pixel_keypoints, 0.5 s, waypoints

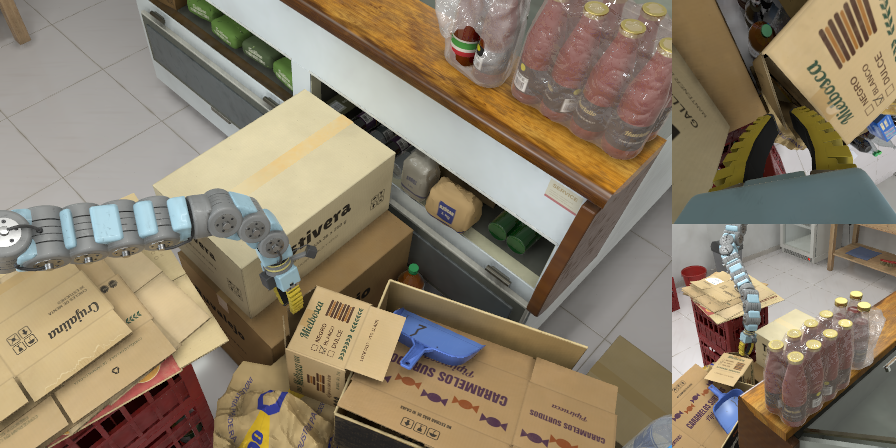R -108 195 1521, 18 76 63, 63 40 -67, 20. Camera 1957, 1 -60 -80

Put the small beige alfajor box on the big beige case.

R444575514451621512459630515
